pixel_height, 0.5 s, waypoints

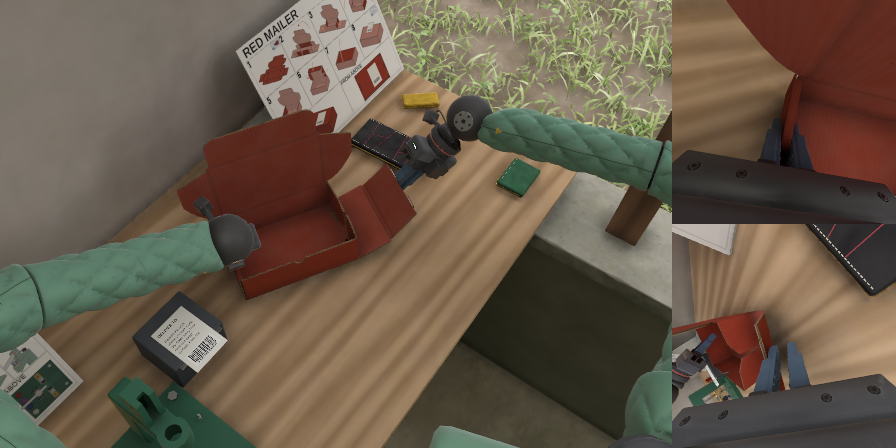R 122 1080 879, -62 76 -17, 71 65 29, 11. L -217 1107 736, -15 87 48, 92 -5 38, 9. Base. Camera 1149, 0 81 59, 100 0 0

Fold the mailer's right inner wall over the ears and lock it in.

R371187091504509516555 L230251036498500505491 B500500500
